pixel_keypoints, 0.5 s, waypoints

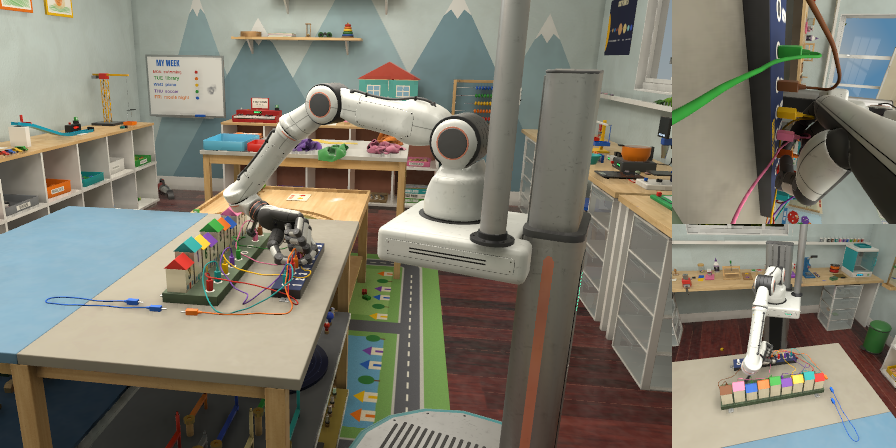R -109 113 1547, 15 77 -62, 99 -12 10, 0, tips 19 53 153, 26 81 158, 10 64 89, -14 61 79, -31 59 72. Base. Camera 1338, 2 -96 -28

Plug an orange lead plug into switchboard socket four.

R455507499456558499463557499t510528485i507470480m500500500r500500500l501500500 B500500500
